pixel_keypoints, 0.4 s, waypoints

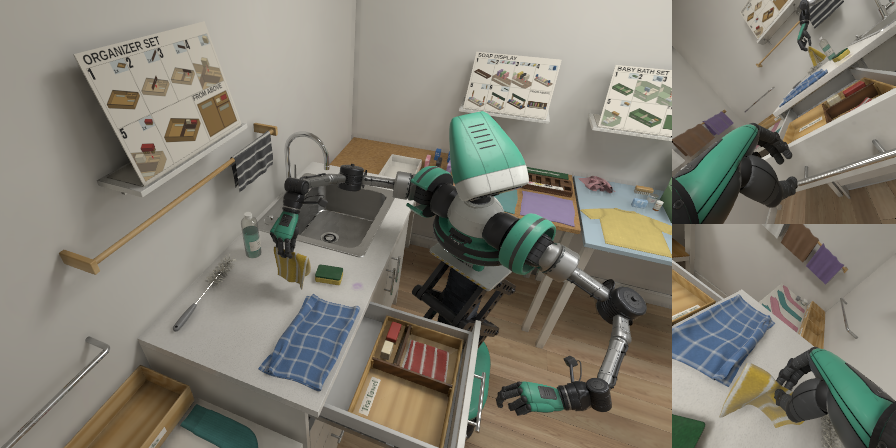R -153 94 1308, 0 80 60, -39 56 -74, 0, tips 17 43 121, 23 59 124, 6 58 123, -10 43 56, -22 42 51. L 470 495 1078, -50 65 57, 86 47 21, 25, tips 15 -27 124, 24 -67 125, 6 -67 125, -10 -40 66, -21 -39 60. Base. Camera 1164, 1 -81 -59

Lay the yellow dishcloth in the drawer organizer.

R487523437487569430485572435t499507497i500495499m500496498r500500500l501499500 L703739500t500500500i500500500m500500500r500500500l500500500
